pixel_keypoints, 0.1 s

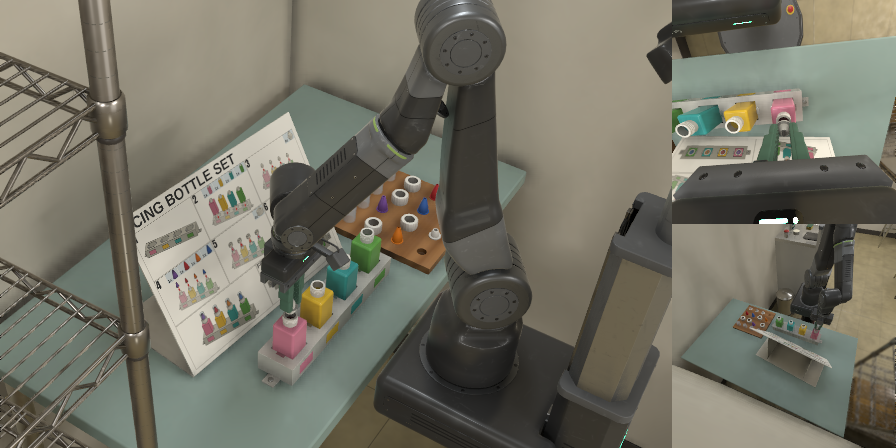R -74 125 1516, -6 76 65, -53 53 -66, 15. Base. Camera 1242, 6 -75 -65

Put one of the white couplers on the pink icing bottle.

R457534502458609499451619505 B500500500
